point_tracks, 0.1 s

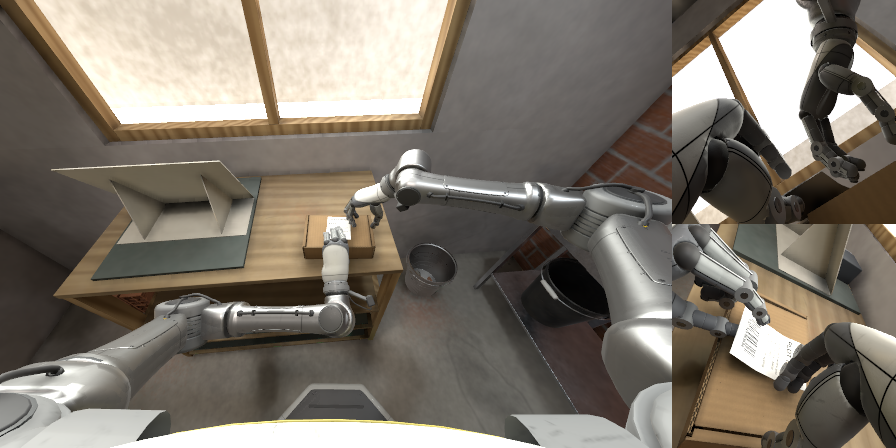R 87 -2 701, 5 68 73, -94 -21 25, 46, tips 14 22 134, 25 79 136, 7 89 138, -11 81 132. L 5 34 660, -7 -47 88, 3 88 48, 10, tips 15 -32 134, 16 -69 136, 7 -47 80, -11 -43 71. Base. Head 1 48. Camera 1390, 0 -67 -74
0: (364.6, 192.6, 0.613)
1: (373.1, 224.7, 0.693)
2: (352.6, 220.3, 0.709)
3: (0.014, 0.022, 0.134)
4: (0.025, 0.079, 0.136)
5: (0.007, 0.089, 0.138)
6: (-0.011, 0.081, 0.132)
10: (340.2, 259.7, 0.555)
11: (336.7, 238.9, 0.668)
12: (336.4, 230.3, 0.653)
13: (0.015, -0.032, 0.134)
14: (0.016, -0.069, 0.136)
15: (0.007, -0.047, 0.080)
16: (-0.011, -0.043, 0.071)
base: (0.000, 0.000, 0.000)
head: (0.009, 0.834)

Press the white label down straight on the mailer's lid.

0: (359.6, 188.9, 0.608)
1: (368.0, 221.1, 0.690)
2: (348.1, 217.7, 0.703)
4: (0.024, 0.079, 0.136)
5: (0.007, 0.082, 0.136)
10: (340.2, 259.9, 0.554)
11: (336.7, 238.9, 0.667)
12: (336.4, 230.5, 0.653)
13: (0.015, -0.033, 0.134)
14: (0.017, -0.068, 0.135)
15: (0.006, -0.047, 0.080)
16: (-0.011, -0.044, 0.070)
